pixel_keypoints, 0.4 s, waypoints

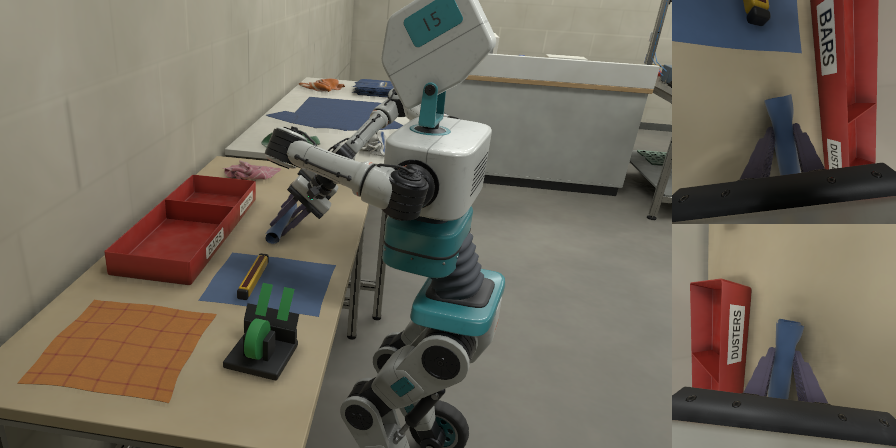R -151 -48 1855, -67 62 40, 72 67 17, 32. L -172 8 1729, -67 62 40, -72 -67 -18, 32. Base. Camera 770, 5 -91 -42

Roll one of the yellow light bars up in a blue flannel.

R477441500445466499461486501 L468465500434492499451513501 B500500500
